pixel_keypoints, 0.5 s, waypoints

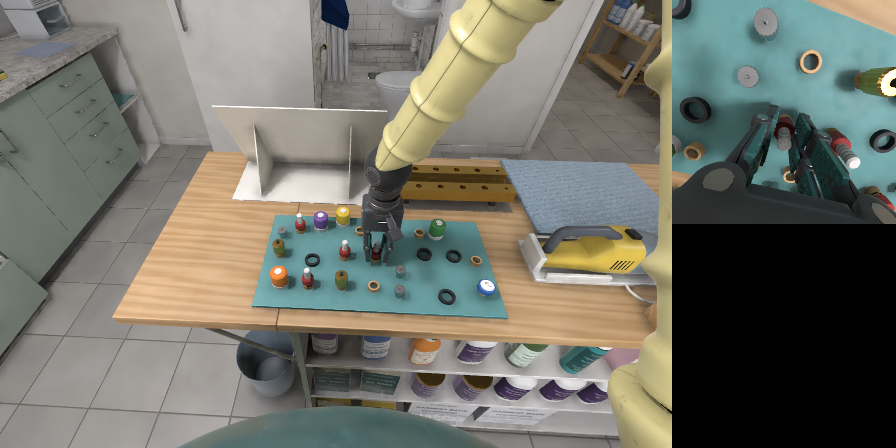R 94 59 757, 0 70 71, -100 -4 3, 24. Base. Camera 627, 0 -70 -72

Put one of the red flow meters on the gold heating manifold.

R548459464548519470539520468
